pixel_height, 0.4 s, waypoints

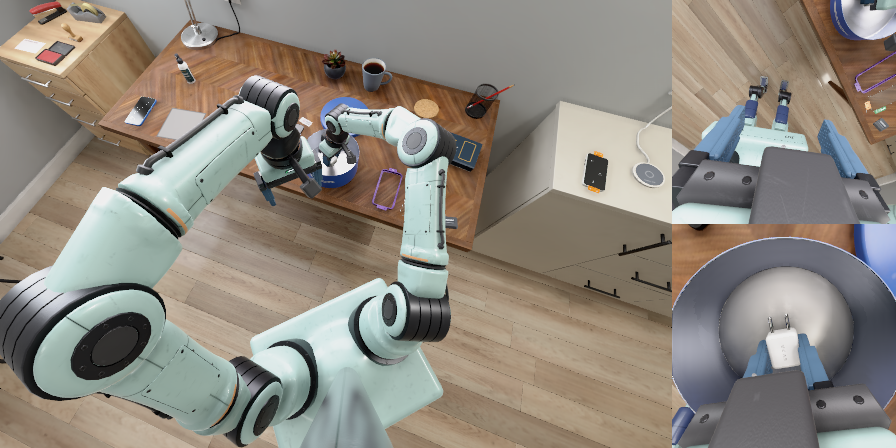R -19 794 561, -13 98 12, 69 0 73, 35. L -90 496 273, 0 100 0, 91 0 42, 94. Camera 836, 0 93 36, 100 0 0

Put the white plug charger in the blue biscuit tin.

R330161022500500500490 L293188340
